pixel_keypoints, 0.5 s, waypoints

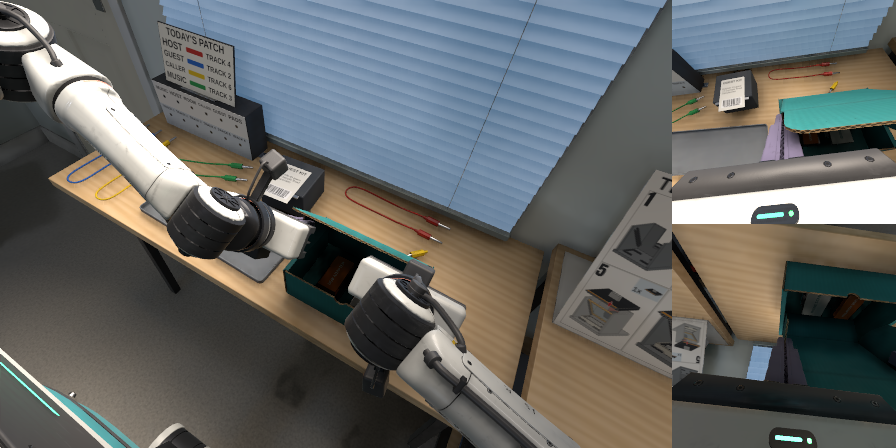R 128 93 549, 32 3 95, -85 -44 30, 2. L -55 4 611, 31 2 95, 87 39 -30, 2. Base. Camera 634, 4 -65 -76

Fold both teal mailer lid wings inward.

R546688574575630540560618542 L421580567467544537455535539 B500500500
